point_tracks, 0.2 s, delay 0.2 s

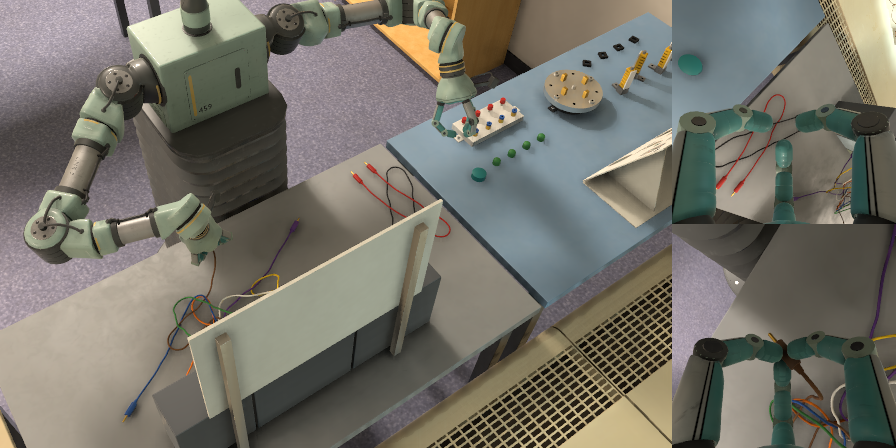R -301 50 1692, 1 28 96, 64 74 -22, 8, tips 0 -10 131, 12 6 132, -12 5 132. L 308 -215 1731, 22 91 36, 39 26 -89, 26, tips 0 21 133, 18 -10 133, -18 -11 133. Base. Camera 2317, 3 -61 -79
0: (198.1, 230.4, 1.577)
1: (204.5, 239.5, 1.695)
2: (211.6, 248.4, 1.689)
3: (0.000, -0.010, 0.131)
4: (0.012, 0.006, 0.132)
5: (-0.012, 0.005, 0.132)
10: (454.0, 86.1, 1.688)
11: (466.9, 135.8, 1.710)
12: (456.5, 133.0, 1.751)
13: (0.000, 0.021, 0.133)
14: (0.018, -0.010, 0.133)
15: (-0.018, -0.011, 0.133)
base: (0.000, 0.000, 0.000)

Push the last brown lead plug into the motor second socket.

0: (192.9, 231.5, 1.552)
1: (201.6, 248.9, 1.664)
2: (208.5, 252.9, 1.660)
4: (-0.002, 0.003, 0.121)
5: (0.002, 0.002, 0.123)
10: (454.0, 86.0, 1.688)
11: (466.9, 135.8, 1.710)
12: (456.5, 133.0, 1.751)
13: (0.000, 0.021, 0.132)
